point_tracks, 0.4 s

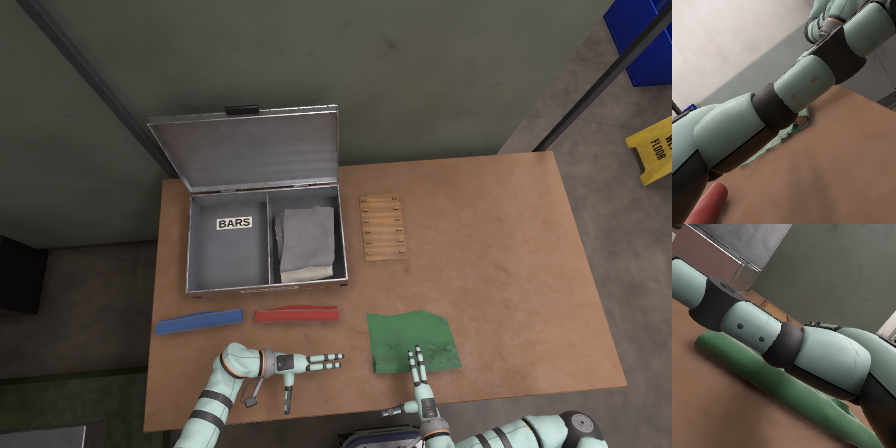R 179 384 950, -23 -11 97, 5 -99 -10, 81, tips 101 -1 38, 23 120 82, 3 129 85. L -54 359 950, 51 42 76, -85 38 36, 81, tips 103 -4 28, 23 -121 81, 4 -129 85. Base. Camera 1891, 0 -35 -94
0: (430.1, 406.7, 0.834)
1: (406.1, 398.3, 0.955)
2: (408.9, 359.4, 0.946)
3: (0.101, -0.001, 0.038)
4: (0.023, 0.120, 0.082)
5: (0.003, 0.129, 0.085)
10: (283.7, 361.9, 0.859)
11: (296.6, 373.7, 0.968)
12: (330.6, 364.0, 0.931)
13: (0.103, -0.004, 0.028)
14: (0.023, -0.121, 0.081)
15: (0.004, -0.129, 0.085)
base: (0.000, 0.000, 0.000)

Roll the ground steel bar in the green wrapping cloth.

0: (430.1, 406.4, 0.837)
1: (405.9, 397.8, 0.959)
2: (408.9, 359.1, 0.948)
3: (0.103, 0.003, 0.028)
4: (0.023, 0.122, 0.080)
5: (0.003, 0.128, 0.086)
10: (283.8, 362.0, 0.859)
11: (296.6, 373.7, 0.968)
12: (330.6, 364.0, 0.932)
14: (0.023, -0.120, 0.081)
15: (0.004, -0.129, 0.086)
